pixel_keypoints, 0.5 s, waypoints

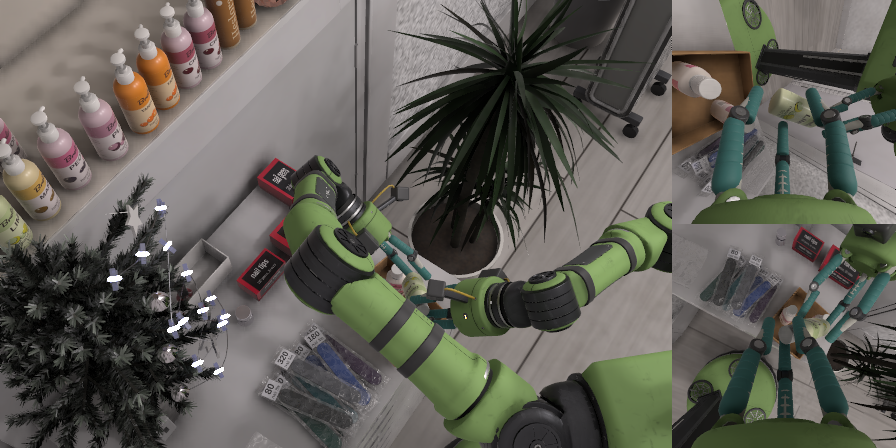R 132 136 1095, -65 15 74, -27 -96 -4, 25. L 121 93 1169, 66 70 26, 65 -36 -67, 56. Camera 1891, -3 -49 -87

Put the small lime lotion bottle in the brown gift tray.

R642609505584641502579610505 L508487488573552488541575488
